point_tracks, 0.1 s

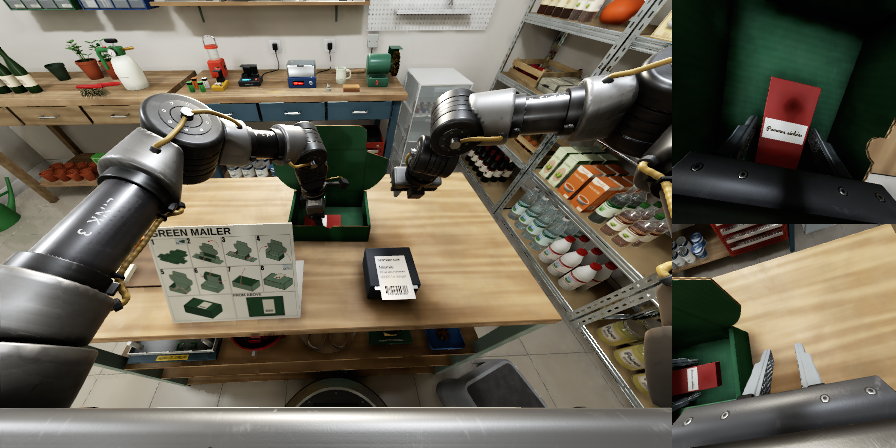R 195 -91 647, 1 20 98, 100 0 -1, 30. L -47 -8 728, 10 66 75, 0 75 -66, 71. Base. Head 0 49. Camera 1420, 0 -66 -75
0: (417.2, 174.3, 0.530)
1: (393.8, 191.5, 0.647)
2: (411.2, 191.4, 0.647)
10: (314.2, 192.4, 0.638)
11: (320.0, 231.2, 0.698)
12: (321.2, 210.5, 0.758)
base: (0.000, 0.000, 0.000)
head: (0.000, 0.848)

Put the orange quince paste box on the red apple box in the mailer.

0: (417.3, 174.3, 0.530)
1: (393.8, 191.5, 0.647)
2: (411.3, 191.4, 0.647)
10: (313.6, 186.4, 0.621)
11: (319.6, 226.7, 0.681)
12: (320.8, 205.8, 0.740)
head: (-0.001, 0.847)
